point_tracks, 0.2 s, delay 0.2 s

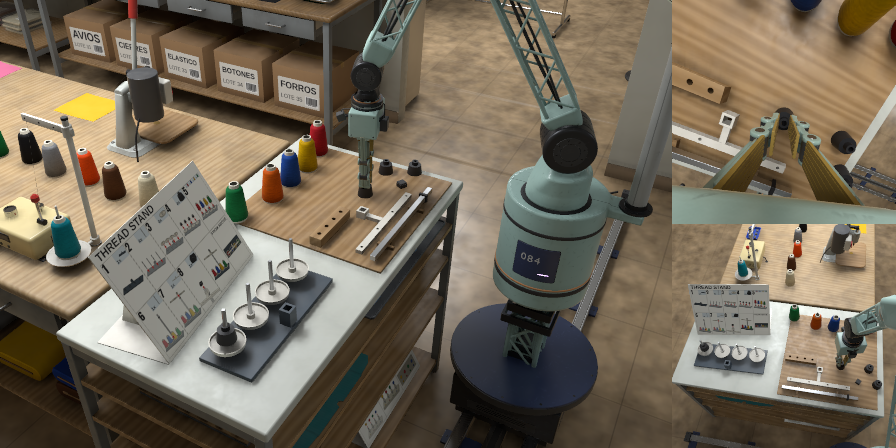R 88 -137 2062, 1 81 59, 24 -57 79, 19. Camera 1155, 0 -81 -58
0: (365.3, 141.6, 1.992)
1: (363.2, 180.5, 2.047)
2: (365.9, 173.6, 2.077)

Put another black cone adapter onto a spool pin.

0: (365.3, 138.5, 1.986)
1: (363.8, 175.9, 2.048)
2: (365.2, 172.5, 2.064)
